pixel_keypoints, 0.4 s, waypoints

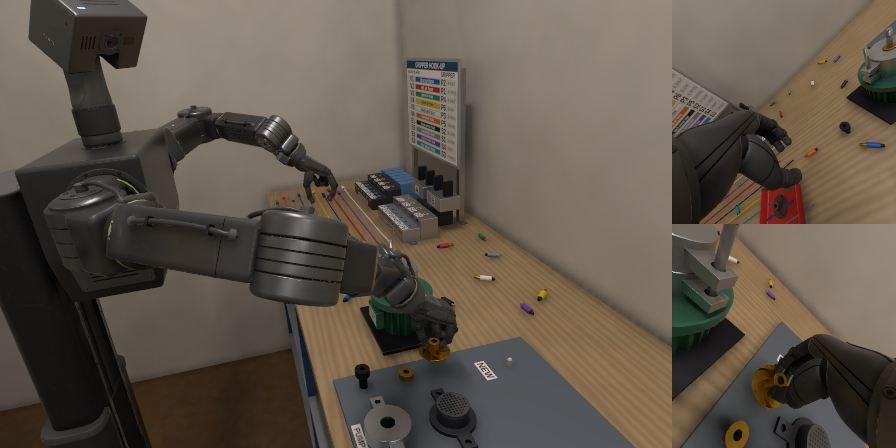R 182 217 830, 10 92 37, 97 -18 18, 13, tips 13 26 105, 20 52 105, 5 51 106, -8 34 51, -18 33 46. L -39 -68 1159, 9 92 37, -97 17 -17, 32, tips 12 -17 104, 20 -61 105, 5 -62 105, -8 -34 56, -18 -33 50. Base. Camera 604, -9 -92 -37

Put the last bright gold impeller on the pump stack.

R589499475585592478596589475t501516495i499493498m500491496r499501497l500501498 L479392500t500500500i500501500m500499500l499500500 B500500500
